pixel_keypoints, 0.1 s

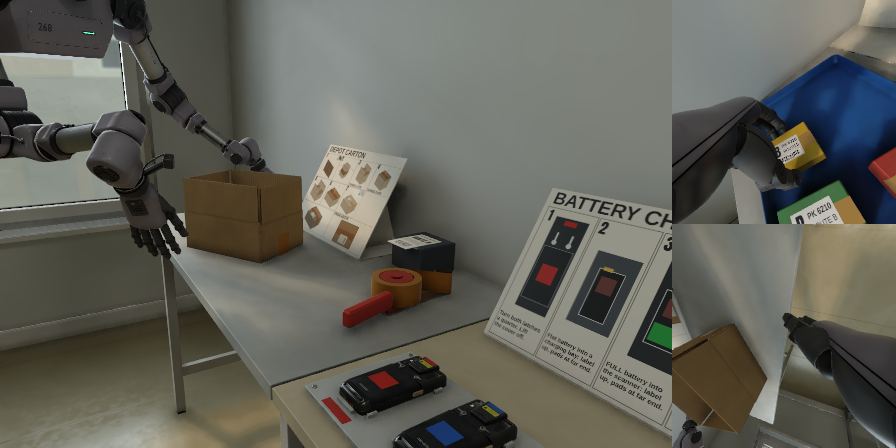R -366 -38 1050, 1 -13 99, 8 99 13, 30, tips 56 104 74, 30 143 97, 5 154 102, -20 144 97, -44 122 85. L -241 -81 1828, -7 99 13, -92 -1 -38, 51, tips 15 -13 125, 23 -79 125, 5 -78 125, -11 -40 65, -27 -38 58. Base. Camera 434, 1 -96 -26

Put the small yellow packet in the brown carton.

Rt501501500i500500500m500500500l500500500 L438419500429465501443466498t501483497i499507499m500508498r500500497l500500498 B500500500
